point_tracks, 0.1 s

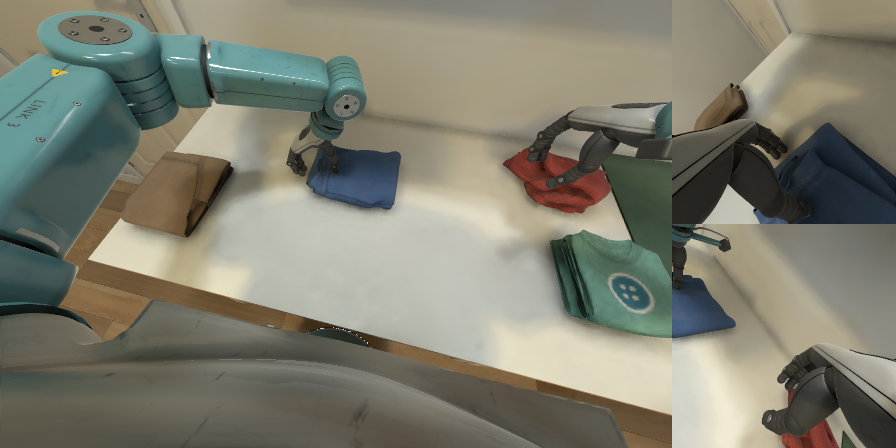R 356 -95 379, 0 47 88, -5 -88 47, 42, tips 15 19 124, 21 75 126, 4 75 125. L -44 -137 556, 21 50 84, 95 8 -29, 70, tips 15 -5 124, 21 -89 125, 4 -89 125. Base. Head 12 62. Camera 451, 0 -47 -88
0: (627.2, 98.6, 0.273)
1: (554.8, 181.2, 0.364)
2: (536.7, 153.2, 0.393)
3: (0.015, 0.019, 0.124)
4: (0.021, 0.075, 0.126)
5: (0.004, 0.075, 0.125)
10: (300.9, 126.3, 0.455)
11: (334.6, 167.9, 0.544)
12: (301.0, 167.7, 0.569)
13: (0.015, -0.005, 0.124)
14: (0.021, -0.089, 0.125)
15: (0.004, -0.089, 0.125)
base: (0.000, 0.000, 0.000)
head: (0.210, 1.082)

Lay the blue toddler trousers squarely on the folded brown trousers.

0: (627.2, 98.6, 0.273)
1: (554.8, 181.2, 0.364)
2: (536.8, 153.3, 0.393)
4: (0.021, 0.076, 0.125)
5: (0.004, 0.076, 0.125)
10: (301.5, 126.4, 0.456)
11: (333.6, 167.9, 0.544)
12: (304.2, 168.0, 0.568)
13: (0.015, -0.010, 0.124)
14: (0.021, -0.084, 0.125)
15: (0.004, -0.084, 0.125)
